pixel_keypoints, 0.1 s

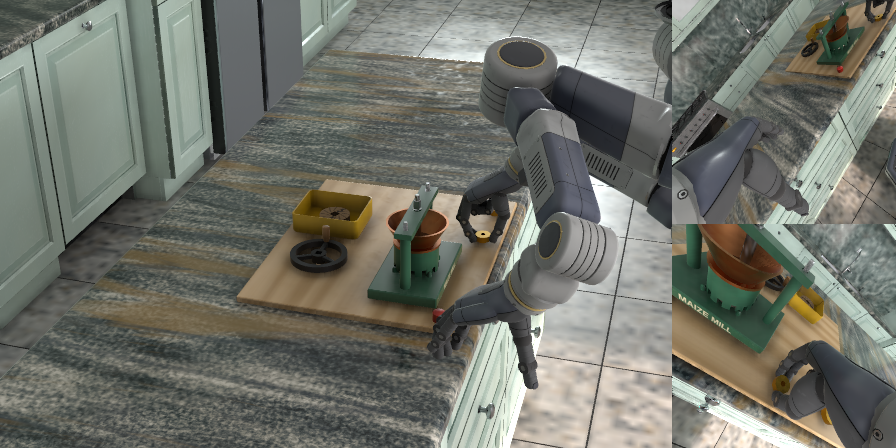R 272 20 1976, 3 88 47, -95 -13 29, 19, tips 15 29 124, 24 64 125, 6 64 125, -10 40 63, -21 39 57. L 191 169 1326, 3 88 47, 73 30 -61, 96, tips 15 12 123, 21 -105 124, 4 -106 125, -13 -107 122, -28 -104 102. Base. Camera 1865, -3 -88 -47

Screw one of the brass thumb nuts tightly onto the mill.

R648424499652513500639511498t501518494i499490497m500491497r500500498l501501498 L656578500691730500615676500t500500500i500500500 B500500500
